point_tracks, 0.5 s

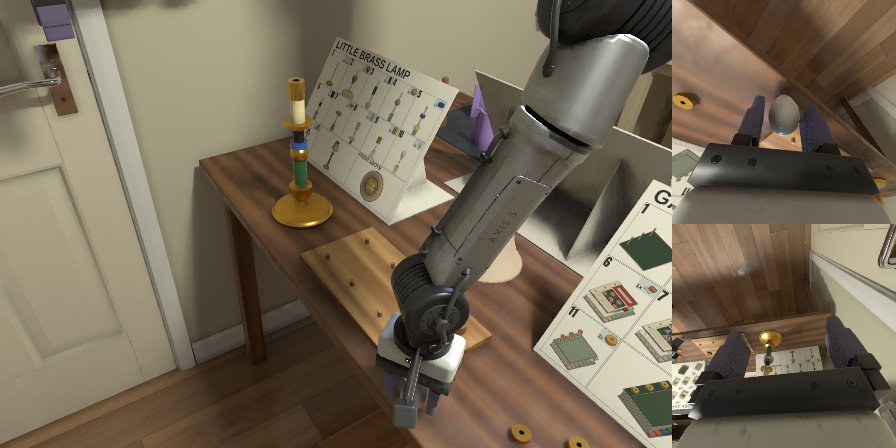R -447 -318 781, 0 80 59, -53 -50 68, 94. L 103 218 650, 0 80 60, -88 -28 38, 45. Base. Camera 615, 0 -81 -59
0: (24.8, -64.4, 0.710)
1: (58.3, 31.3, 0.742)
2: (48.2, 14.9, 0.820)
10: (422.8, 326.7, 0.578)
11: (390.5, 378.3, 0.662)
12: (436.9, 398.7, 0.637)
base: (0.000, 0.000, 0.000)

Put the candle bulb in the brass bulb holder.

0: (24.8, -64.5, 0.710)
1: (58.3, 31.1, 0.742)
2: (48.2, 14.9, 0.820)
10: (422.9, 332.2, 0.583)
11: (396.7, 385.6, 0.663)
12: (430.8, 400.7, 0.645)
